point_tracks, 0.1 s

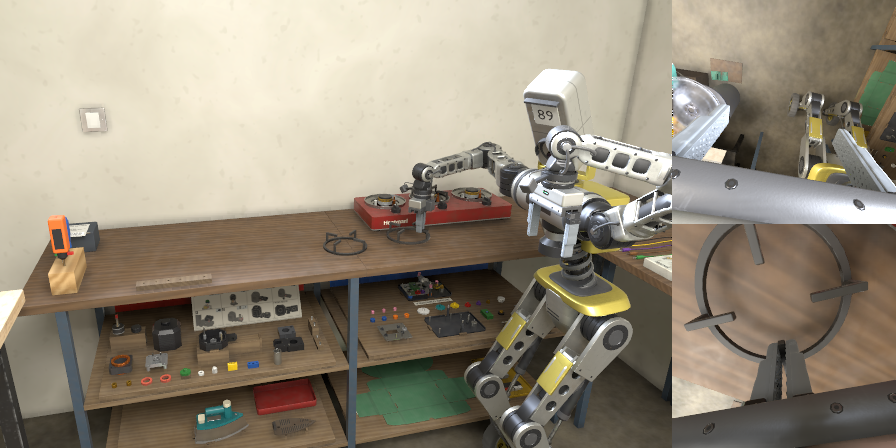R 304 16 2017, 0 94 35, 57 -29 77, 7. L 449 34 1177, -1 94 35, -25 -34 90, 110. Base. Camera 789, 1 -94 -35
0: (421.0, 195.9, 1.975)
1: (417.5, 228.6, 2.006)
2: (420.8, 226.5, 2.027)
10: (556.3, 184.6, 1.135)
11: (530.5, 228.4, 1.236)
12: (567.5, 251.2, 1.119)
base: (0.000, 0.000, 0.000)

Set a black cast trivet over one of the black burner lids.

0: (420.5, 181.3, 1.968)
1: (417.3, 214.2, 2.003)
2: (419.8, 212.6, 2.018)
10: (556.6, 184.7, 1.135)
11: (530.7, 228.5, 1.236)
12: (567.7, 251.3, 1.118)
